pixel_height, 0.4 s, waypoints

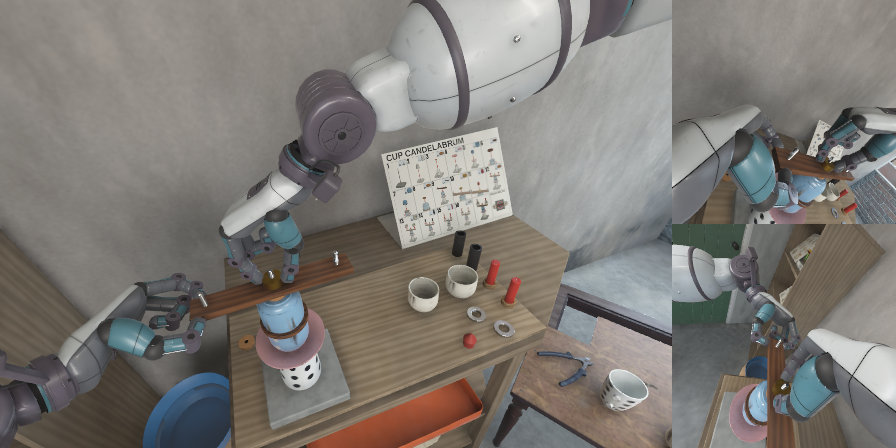R -132 326 329, -1 100 -3, -100 -1 7, 13, tips 20 35 153, 23 81 155, 9 56 79. L -234 362 294, 88 37 31, 33 0 -94, 20, tips 25 -30 133, 26 -85 135, 9 -56 79. Camera 652, -6 59 80, 100 10 0

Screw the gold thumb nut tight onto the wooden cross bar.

R271273326500557498487t504508498i501492497m500500500 L206310291500500500485t501491497i502511496m500500500
